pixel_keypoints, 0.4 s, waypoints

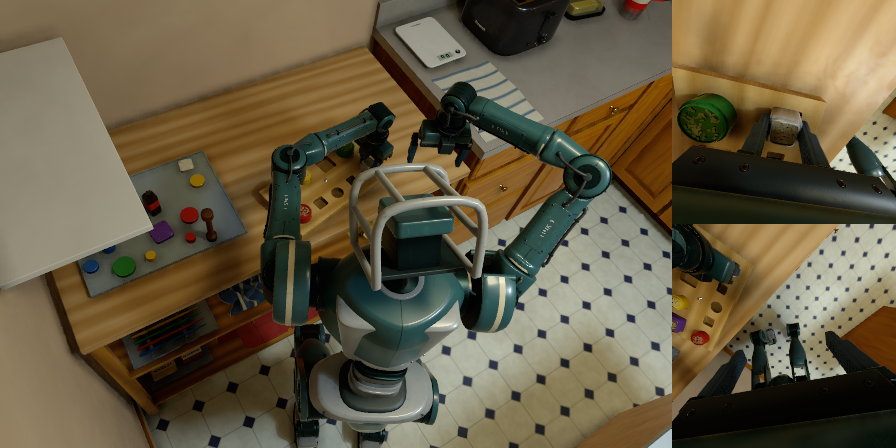R 244 -159 1309, -9 51 85, 100 5 8, 110. L 100 -179 1591, -9 52 85, 68 65 -33, 39. Base. Camera 1299, 10 -52 -85

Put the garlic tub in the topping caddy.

R610355500 L538371500538417501526402499 B500500500
